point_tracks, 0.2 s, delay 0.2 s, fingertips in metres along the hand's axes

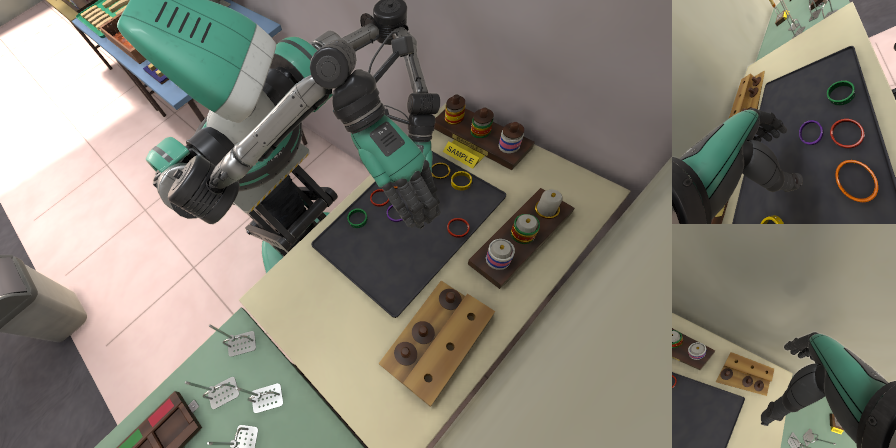R 110 -55 612, 20 49 85, 60 62 -50, 96, tips 15 -12 123, 21 106 124, 4 106 125, -13 107 122, -28 104 102. L 208 -110 1066, 20 49 85, 29 -85 43, 69, tips 15 -4 124, 21 -89 126, 4 -89 125, -12 -90 122, -28 -91 108. Base. Camera 985, -20 -49 -85
0: (400.6, 136.7, 0.511)
1: (380.4, 168.3, 0.641)
2: (431.2, 210.4, 0.583)
3 thumb: (0.015, -0.012, 0.123)
4 index: (0.021, 0.106, 0.124)
5 middle: (0.004, 0.106, 0.125)
6 ring: (-0.013, 0.107, 0.122)
7 little: (-0.028, 0.104, 0.102)
10: (408.5, 155.2, 0.964)
11: (413.5, 170.2, 1.085)
12: (406.7, 196.4, 1.047)
13 thumb: (0.015, -0.004, 0.124)
14 index: (0.021, -0.089, 0.126)
15 middle: (0.004, -0.089, 0.125)
16 ring: (-0.012, -0.090, 0.122)
17 little: (-0.028, -0.091, 0.108)
base: (0.000, 0.000, 0.000)

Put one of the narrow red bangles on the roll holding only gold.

0: (400.7, 136.6, 0.510)
1: (380.4, 168.2, 0.641)
2: (431.3, 210.3, 0.583)
10: (376.7, 160.4, 1.013)
11: (387.8, 174.7, 1.131)
12: (373.8, 198.4, 1.099)
16 ring: (-0.012, -0.090, 0.121)
